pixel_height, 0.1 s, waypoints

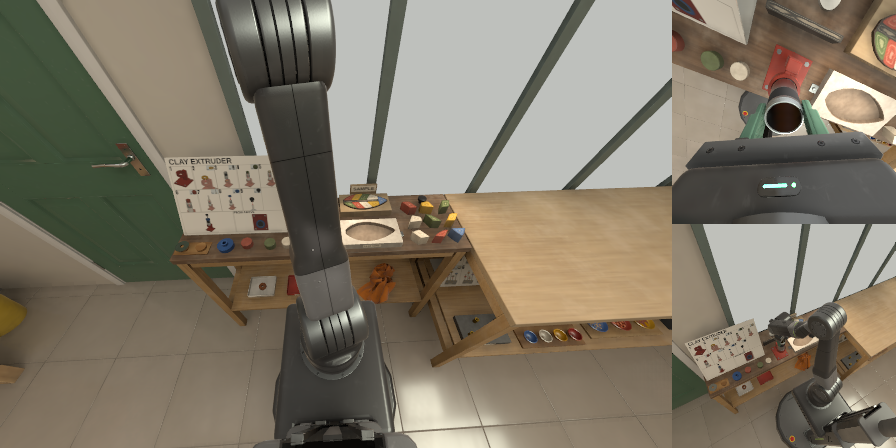R -80 544 540, 0 100 0, 86 0 51, 50. Base. Camera 717, 0 75 66, 100 0 0

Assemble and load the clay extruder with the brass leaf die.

R311208173500500500510 B500500500
